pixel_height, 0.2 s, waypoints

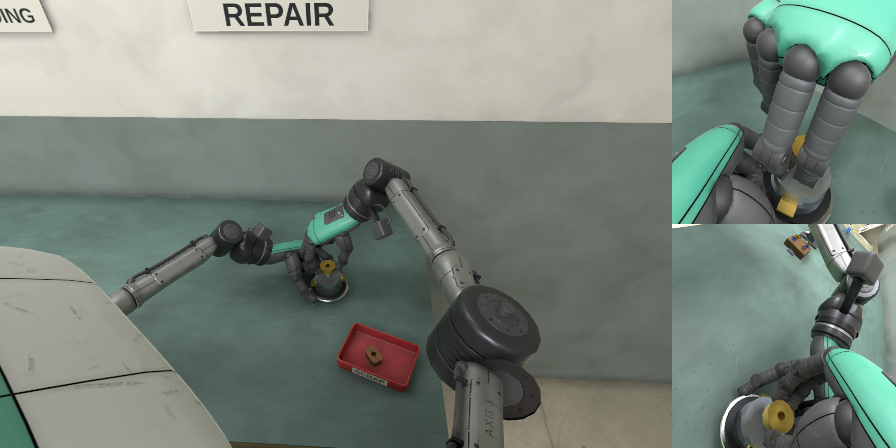R -28 614 575, 0 100 1, -100 0 -4, 23, tips 15 28 124, 23 67 125, 6 66 125, -10 43 56, -22 42 51. L -40 674 579, 56 71 -42, -59 0 -80, 46, tips 16 -8 125, 15 -93 126, 6 -45 63, -10 -43 56, -22 -41 51. Base. Camera 687, -1 66 75, 100 2 0

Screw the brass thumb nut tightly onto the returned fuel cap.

R328266068500500500485t501514496i499494499m500493497r500500500l501500500 L322284012500500500485t501475497i501525500m500500501r500500500l500500500 B500500500
